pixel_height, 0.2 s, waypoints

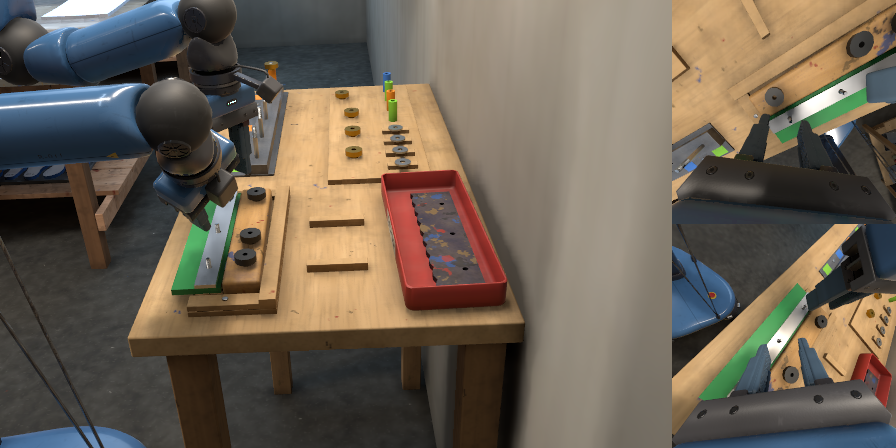R -180 406 801, -4 77 64, 57 -51 65, 40. L -174 412 924, 1 100 0, -64 1 -77, 40. Base. Camera 492, -2 48 88, 100 4 0

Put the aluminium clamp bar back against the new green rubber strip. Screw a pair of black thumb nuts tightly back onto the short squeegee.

R210205088492460469500 L227171078500501501500 B500500500
